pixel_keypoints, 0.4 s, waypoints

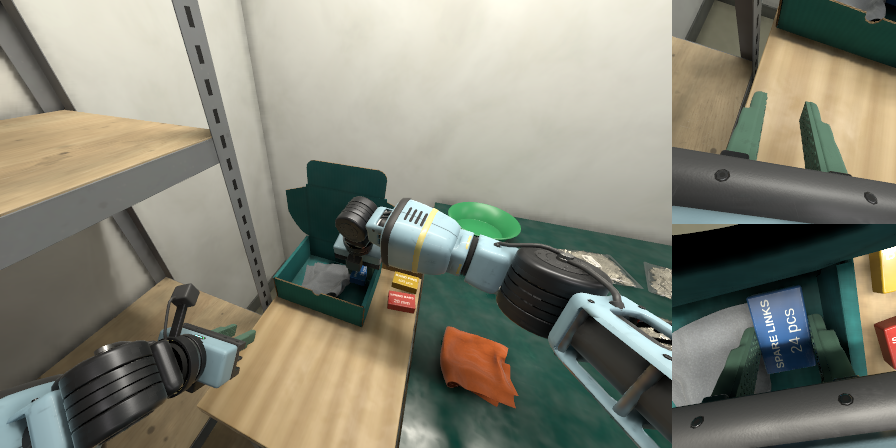R 65 127 650, 10 66 75, 92 22 -32, 41. L -176 201 445, 21 16 96, 96 17 -24, 30. Base. Head -8 36. Camera 525, 0 -81 -59

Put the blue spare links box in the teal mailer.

R522536514514571510532578514 L351698500 B500500500
